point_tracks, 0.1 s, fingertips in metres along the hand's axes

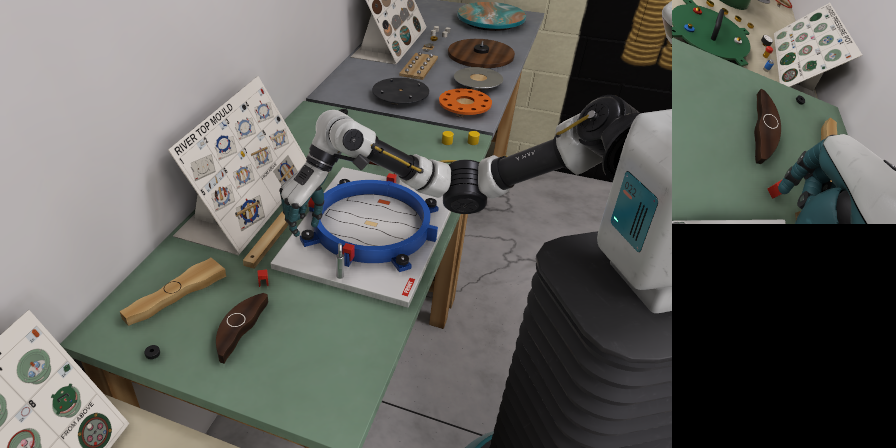R -67 5 1330, 2 80 60, -76 40 -51, 20, tips 15 23 124, 15 71 125, 6 44 74, -10 40 66, -22 39 60. Base. Camera 970, -1 -79 -61
0: (301.7, 179.2, 1.258)
1: (311.6, 221.7, 1.341)
2: (297.2, 229.1, 1.320)
3 thumb: (0.015, 0.023, 0.124)
4 index: (0.015, 0.071, 0.125)
5 middle: (0.006, 0.044, 0.074)
6 ring: (-0.010, 0.040, 0.066)
7 little: (-0.022, 0.039, 0.060)
base: (0.000, 0.000, 0.000)

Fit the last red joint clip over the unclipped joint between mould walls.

0: (275.9, 183.9, 1.249)
1: (288.1, 227.5, 1.328)
2: (270.8, 232.1, 1.316)
3 thumb: (0.015, 0.022, 0.124)
4 index: (0.015, 0.072, 0.125)
5 middle: (0.006, 0.044, 0.075)
6 ring: (-0.010, 0.040, 0.065)
7 little: (-0.021, 0.039, 0.059)
